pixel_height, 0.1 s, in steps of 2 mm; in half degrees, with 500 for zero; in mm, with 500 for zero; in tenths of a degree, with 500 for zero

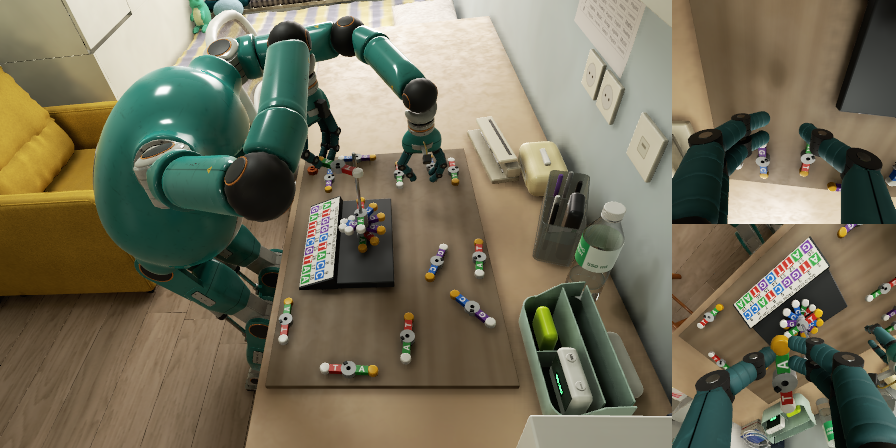R -96 540 753, 9 100 -3, 61 -3 79, 11, tips 0 -16 145, 12 12 147, -12 11 146. L 126 731 900, 4 99 9, -100 4 1, 30, tips 0 24 146, 12 -23 146, -12 -23 147. Base. Camera 1588, -9 69 71, 99 13 0

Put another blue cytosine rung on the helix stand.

R321140531500521500489t500516493i500486494m500490496 L429164421500499501499t500500500i500500500m500500500
